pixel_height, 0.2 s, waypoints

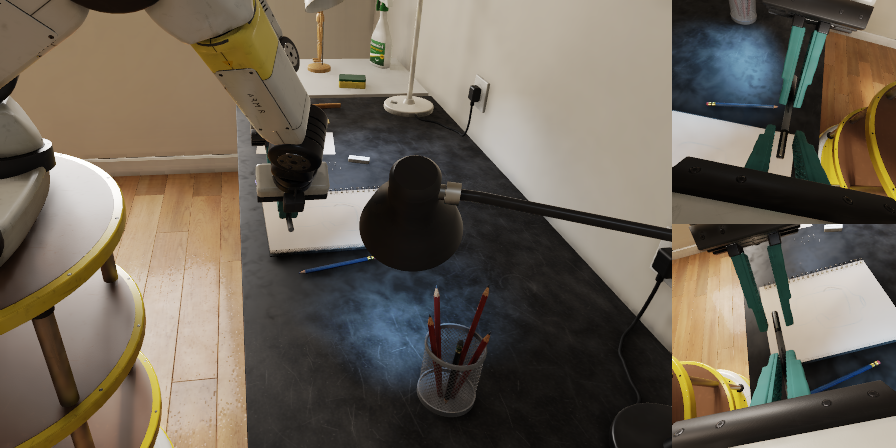R -66 498 836, -10 79 60, 99 0 17, 9. L -78 497 902, 11 77 -63, -99 0 -17, 26. Camera 613, 2 53 85, 100 -4 0

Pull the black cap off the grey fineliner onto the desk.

R287209116500500500491 L284190117500500500474
